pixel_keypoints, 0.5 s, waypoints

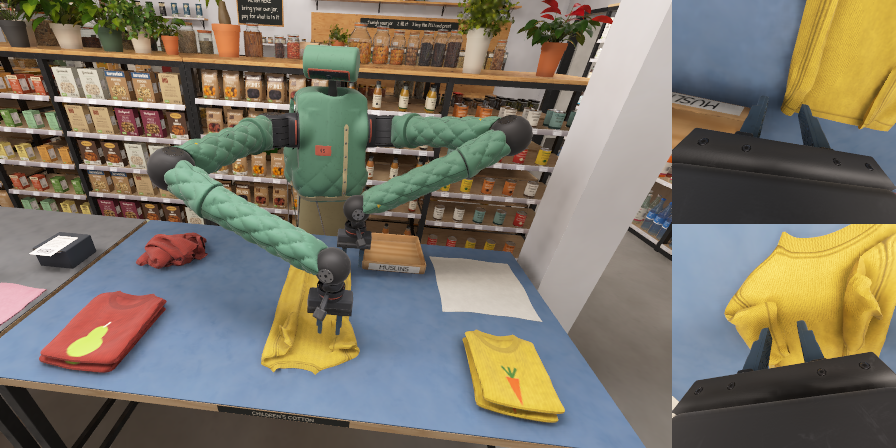R -19 280 847, -5 87 49, -100 -7 3, 36. L 56 134 1102, -5 87 49, -100 -8 3, 44. Base. Camera 711, 5 -87 -49

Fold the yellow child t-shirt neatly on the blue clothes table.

R501608498508660497488658497 L514511513502554513520556513 B500500500
